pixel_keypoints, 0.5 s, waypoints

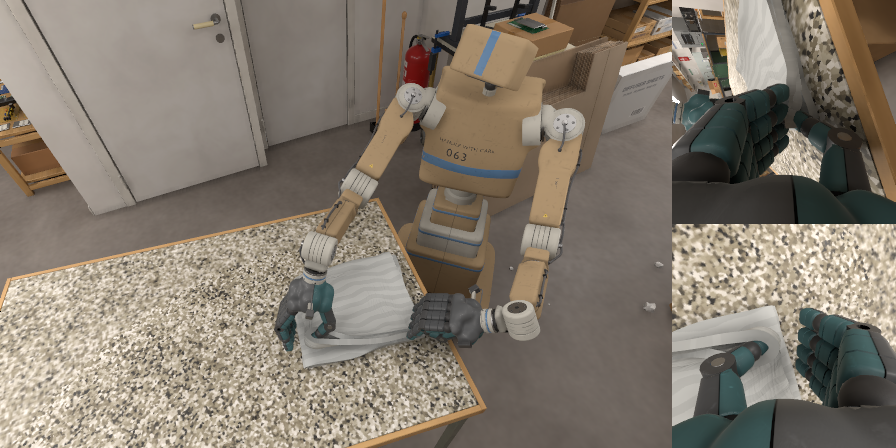R -89 297 1062, -19 90 40, -98 -17 -7, 39, tips 0 -34 181, 43 31 183, 14 31 183, -14 31 183, -43 31 183. L 230 274 1091, -80 17 58, 51 70 50, 1, tips 0 24 179, 43 -3 183, 14 -3 183, -14 -3 183, -43 -3 183. Camera 1049, -3 -67 -74

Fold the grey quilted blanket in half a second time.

R477612492482669492458663492t500499499i500500500m500501500r500500500l500500500 L623644500583647498581643502t500498499i500502499m500501499r500501499l500501499
